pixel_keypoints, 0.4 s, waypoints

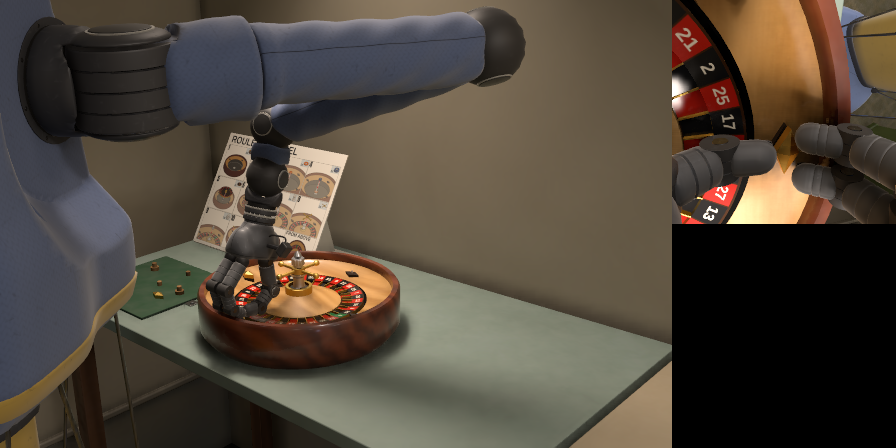R -177 170 1574, -19 98 7, -65 -7 -76, 11, tips 0 -17 158, 15 17 160, -15 17 160. Base. Camera 716, -3 -95 -31

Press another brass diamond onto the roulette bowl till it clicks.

R417543500409636498401637502t500503500i500496500m500495500 B500500500
